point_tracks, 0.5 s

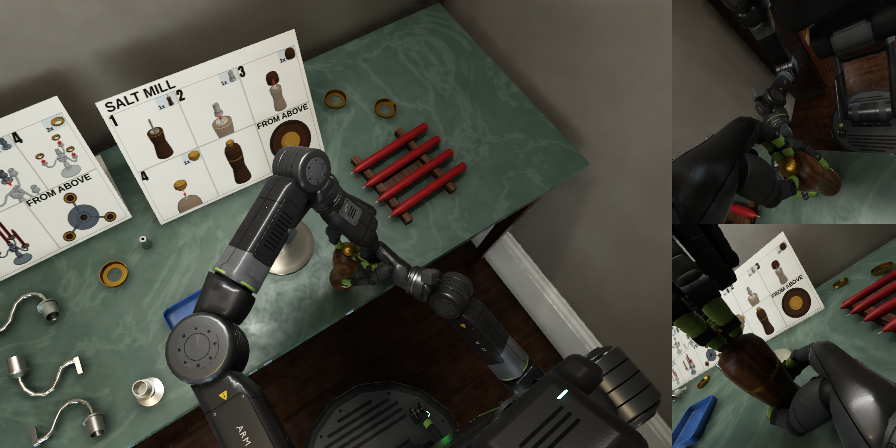R 19 93 1052, -94 27 19, -18 -90 40, 38, tips 15 20 124, 22 72 125, 6 74 125, -10 43 56, -22 42 51. L 24 45 949, -7 41 91, -92 -37 10, 23, tips 15 -27 124, 24 -65 125, 6 -65 125, -10 -41 66, -22 -39 59. Base. Camera 1055, 6 -41 -91
0: (399.9, 252.5, 1.029)
1: (346.8, 280.4, 1.041)
2: (341.7, 254.6, 1.064)
3: (0.015, 0.020, 0.124)
4: (0.022, 0.072, 0.125)
5: (0.006, 0.074, 0.125)
6: (-0.010, 0.043, 0.056)
7: (-0.022, 0.042, 0.051)
10: (353.9, 220.2, 0.840)
11: (337.1, 242.5, 0.952)
12: (358.1, 251.1, 0.947)
13: (0.015, -0.027, 0.124)
14: (0.024, -0.065, 0.125)
15: (0.006, -0.065, 0.125)
16: (-0.010, -0.041, 0.066)
17: (-0.022, -0.039, 0.059)
base: (0.000, 0.000, 0.000)

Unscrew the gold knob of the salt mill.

0: (399.9, 252.5, 1.030)
1: (346.2, 277.1, 1.044)
2: (342.4, 257.7, 1.061)
3: (0.017, 0.055, 0.113)
4: (0.021, 0.053, 0.120)
5: (0.005, 0.057, 0.120)
6: (-0.011, 0.042, 0.056)
10: (353.6, 220.5, 0.841)
11: (340.7, 247.0, 0.949)
12: (353.7, 247.0, 0.951)
13: (0.017, -0.046, 0.118)
14: (0.022, -0.055, 0.122)
15: (0.005, -0.056, 0.122)
16: (-0.010, -0.041, 0.063)
17: (-0.021, -0.039, 0.056)
